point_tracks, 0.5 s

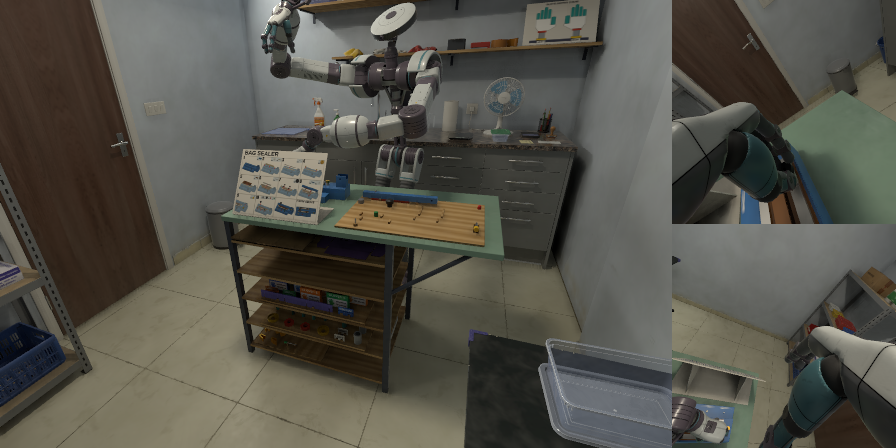R -246 -787 1526, 4 91 41, -62 34 -70, 119, tips 21 -14 152, 30 130 154, 6 130 155. L -199 -252 1751, -5 90 43, 92 21 -32, 13, tips 23 -41 153, 34 -74 154, 9 -74 154. Base. Camera 1395, -4 -91 -41
0: (277.3, 17.2, 1.477)
1: (291.3, 48.4, 1.575)
2: (268.4, 47.8, 1.477)
3: (0.021, -0.014, 0.152)
4: (0.030, 0.130, 0.154)
5: (0.006, 0.130, 0.155)
10: (296.6, 151.1, 1.699)
11: (299.3, 174.7, 1.746)
12: (293.7, 173.7, 1.756)
13: (0.023, -0.041, 0.153)
14: (0.034, -0.074, 0.154)
15: (0.009, -0.074, 0.154)
base: (0.000, 0.000, 0.000)

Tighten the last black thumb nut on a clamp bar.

0: (277.1, 17.2, 1.477)
1: (291.1, 48.4, 1.575)
2: (268.2, 47.8, 1.478)
10: (296.1, 151.5, 1.697)
11: (297.8, 174.8, 1.747)
12: (294.8, 173.9, 1.757)
13: (0.022, -0.072, 0.141)
14: (0.031, -0.060, 0.149)
15: (0.009, -0.062, 0.149)
